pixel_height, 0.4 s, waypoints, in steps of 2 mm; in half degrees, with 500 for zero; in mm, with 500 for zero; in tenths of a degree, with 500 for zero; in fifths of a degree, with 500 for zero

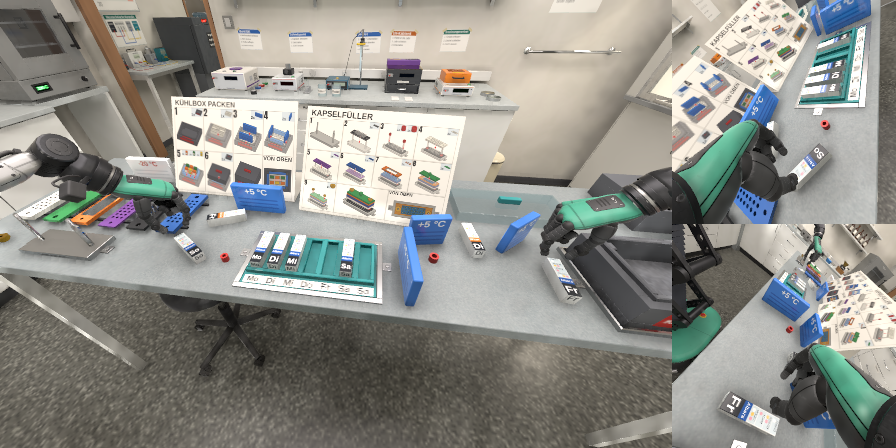R 461 376 340, 0 100 0, -97 0 24, 17, tips 15 25 124, 16 70 125, 7 44 74, -10 40 66, -22 39 60. L -381 371 426, 1 100 -1, -80 0 -60, 17, tips 15 -24 124, 15 -70 125, 7 -43 74, -10 -40 66, -22 -39 59. Base. Head 3 36. Camera 1342, 0 66 75, 100 0 0

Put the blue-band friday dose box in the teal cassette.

R569259473500501500499t500500500i500500500m500500500r500500500l500500500 L173224485500500500501t500500500i500500500m500500500r500500500l500500500 B500500500
